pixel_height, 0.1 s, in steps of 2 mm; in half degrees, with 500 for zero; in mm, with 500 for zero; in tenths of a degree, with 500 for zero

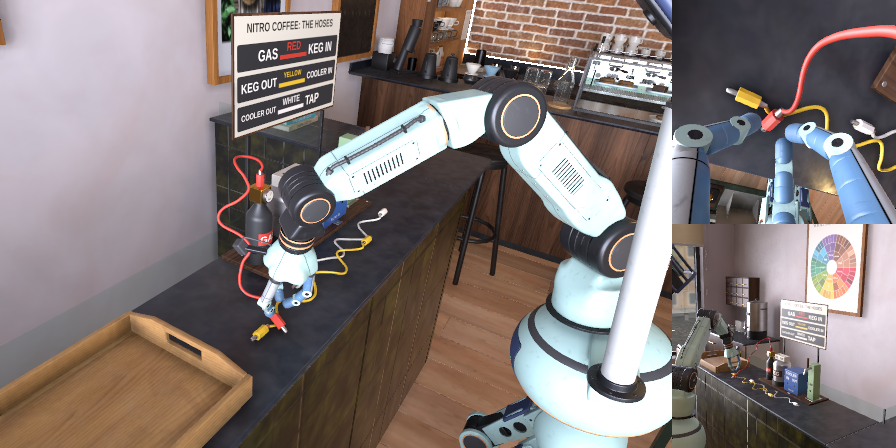R -51 554 733, -14 97 21, 53 -11 84, 20, tips 0 -34 146, 8 5 147, -9 5 147. Base. Camera 1538, 4 46 89, 100 -9 0

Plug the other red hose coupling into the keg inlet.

R282304482500500500501t500499500m500499500
